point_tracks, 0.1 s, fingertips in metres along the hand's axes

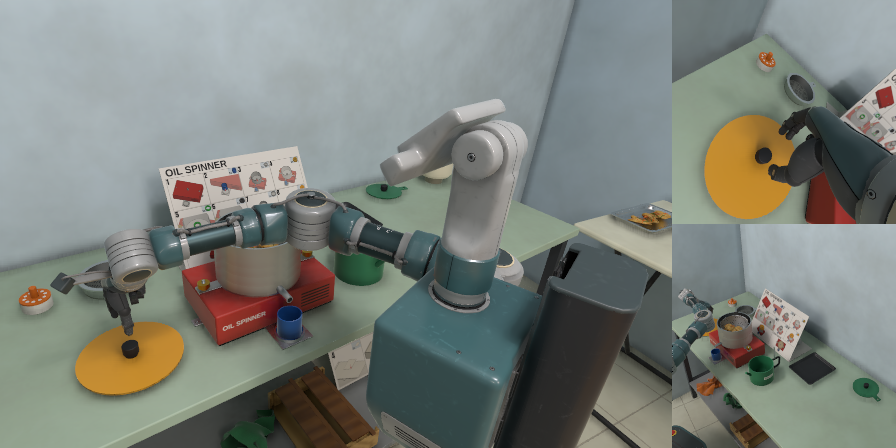R -419 188 890, -5 89 46, -61 -39 69, 50, tips 15 14 125, 24 79 125, 6 79 125, -10 40 66, -21 39 60. Base. Camera 1488, 6 -88 -46
0: (111.6, 267.1, 0.835)
1: (127.4, 328.3, 0.866)
2: (117.5, 309.1, 0.914)
3 thumb: (0.015, 0.014, 0.125)
4 index: (0.024, 0.079, 0.125)
5 middle: (0.006, 0.079, 0.125)
6 ring: (-0.010, 0.040, 0.066)
7 little: (-0.021, 0.039, 0.060)
base: (0.000, 0.000, 0.000)

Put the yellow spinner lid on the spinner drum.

0: (112.4, 275.8, 0.842)
1: (127.8, 336.2, 0.873)
2: (118.9, 316.2, 0.923)
5 middle: (0.006, 0.078, 0.126)
6 ring: (-0.010, 0.041, 0.067)
7 little: (-0.021, 0.038, 0.060)
